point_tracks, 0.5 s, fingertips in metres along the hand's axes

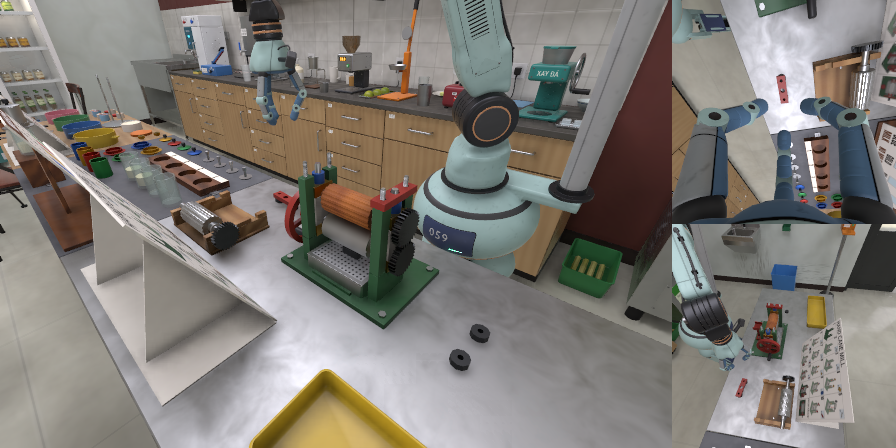R -128 -249 724, 7 86 51, -100 9 -3, 43, tips 0 -29 147, 26 15 147, -25 15 147. Base. Camera 424, -1 -85 -52
0: (270.3, 55.2, 0.662)
1: (293.0, 113.2, 0.725)
2: (265.5, 115.5, 0.723)
3 thumb: (0.000, -0.029, 0.147)
4 index: (0.026, 0.015, 0.147)
5 middle: (-0.025, 0.015, 0.147)
base: (0.000, 0.000, 0.000)

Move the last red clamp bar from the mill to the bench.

0: (305.2, 57.0, 0.559)
1: (327.0, 125.9, 0.614)
2: (296.7, 125.6, 0.629)
4 index: (0.026, 0.015, 0.146)
5 middle: (-0.025, 0.015, 0.146)
